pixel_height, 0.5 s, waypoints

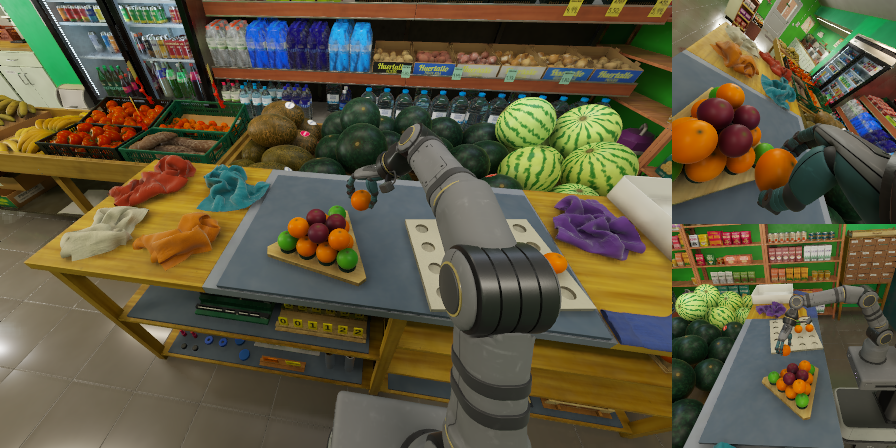R 66 414 529, -4 100 3, -74 -5 67, 48, tips 12 9 104, 18 70 105, 3 69 105. Base. Camera 577, 0 69 73, 100 0 0

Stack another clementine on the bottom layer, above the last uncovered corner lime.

R332204116500477500485t500511499i500495499m500495499 B500500500
